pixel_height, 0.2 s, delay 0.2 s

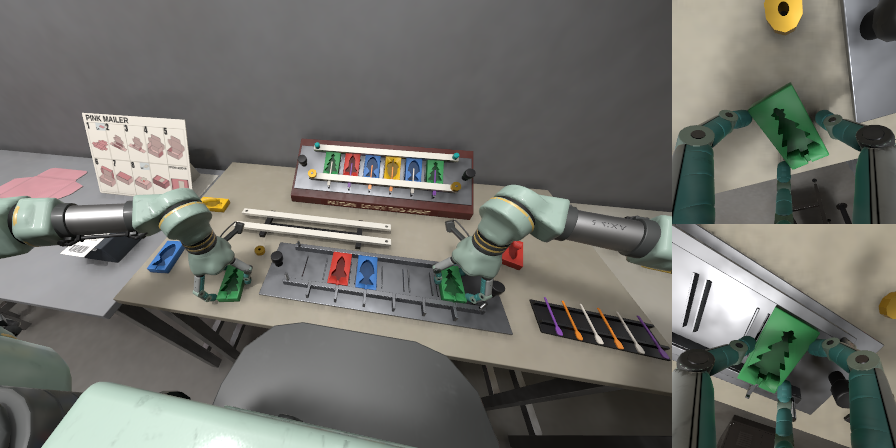R 300 502 274, 0 100 -1, 99 0 -16, 64, tips 0 -44 147, 32 20 146, -33 19 146. L -278 518 289, 0 100 0, 100 0 3, 81, tips 0 48 147, 42 -25 147, -42 -24 147. Base. Camera 541, 0 73 68, 100 0 0

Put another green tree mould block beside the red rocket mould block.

R455283030500500500485t500509498i498494499m501494499 L227279022500500500501t500500500i500500500m500500500 B500500500
